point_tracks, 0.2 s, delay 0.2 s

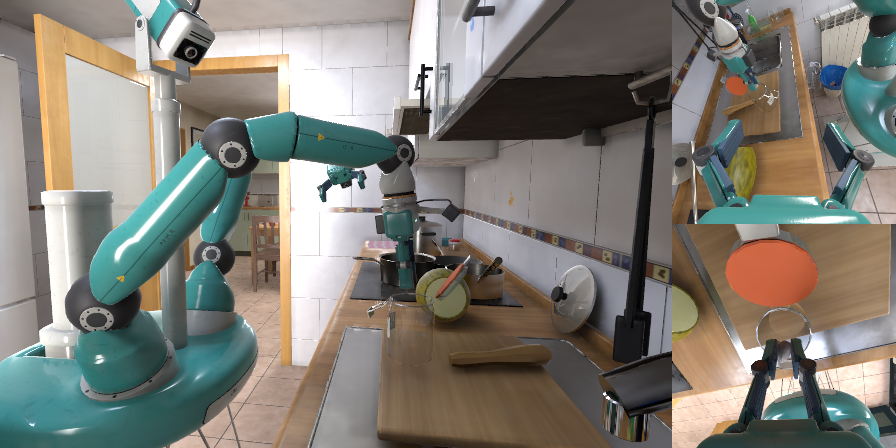R 137 103 699, 13 98 12, -39 16 -91, 17. L 16 -82 959, 1 62 -79, -92 31 23, 96. Camera 1247, 0 -100 -10
0: (400.3, 215.0, 0.685)
1: (409.1, 274.5, 0.716)
2: (404.9, 280.2, 0.682)
10: (340.1, 168.4, 1.054)
11: (320.7, 198.7, 0.973)
12: (361.8, 184.1, 0.946)

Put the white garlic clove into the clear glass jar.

0: (406.6, 239.1, 0.690)
1: (410.8, 299.3, 0.713)
2: (408.5, 302.8, 0.694)
10: (340.1, 168.5, 1.054)
11: (320.7, 198.7, 0.973)
12: (361.9, 184.1, 0.946)
